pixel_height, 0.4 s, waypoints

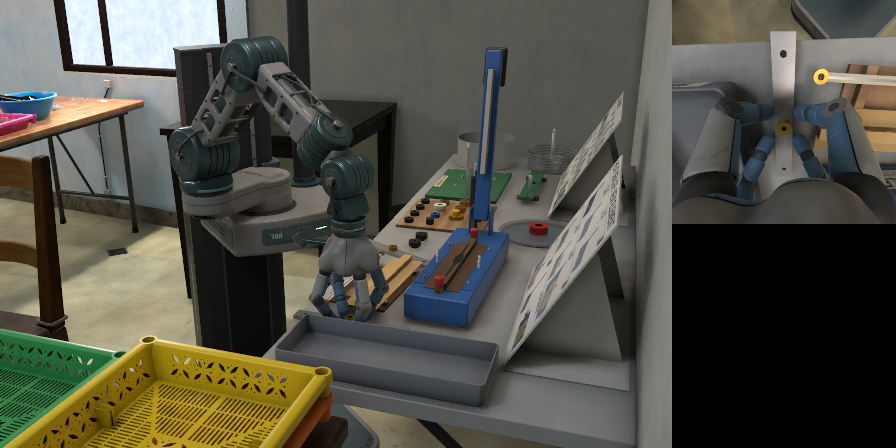R 11 592 1183, 0 100 0, 93 0 37, 44, tips 0 -32 157, 31 0 157, 0 31 157, -32 0 157. Base. Camera 613, -1 33 94, 100 2 0

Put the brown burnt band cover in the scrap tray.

R361281080500521500501t500501500i502500500m500501500r499500500 B500500500
